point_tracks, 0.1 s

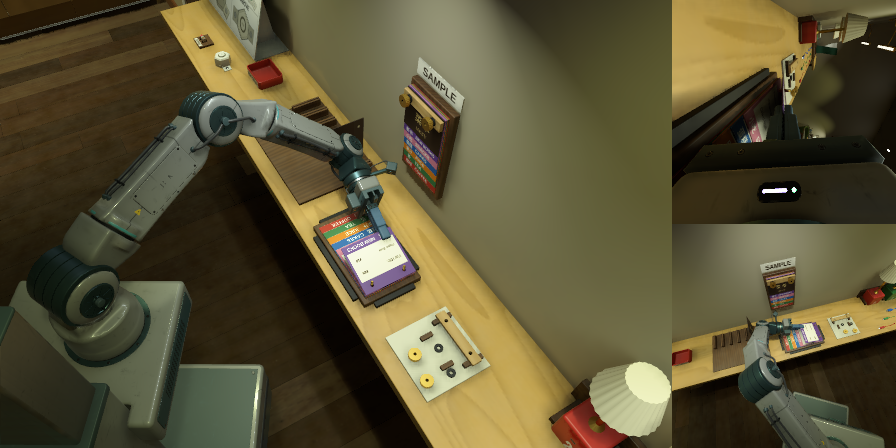R 107 24 1161, 39 86 -32, 12 -39 -91, 1. Base. Camera 984, -1 -61 -79
0: (361.3, 188.0, 1.199)
1: (382.2, 235.5, 1.170)
2: (384.2, 231.8, 1.151)
base: (0.000, 0.000, 0.000)

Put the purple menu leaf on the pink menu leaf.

0: (361.2, 188.0, 1.199)
1: (380.6, 238.3, 1.186)
2: (385.8, 228.8, 1.135)
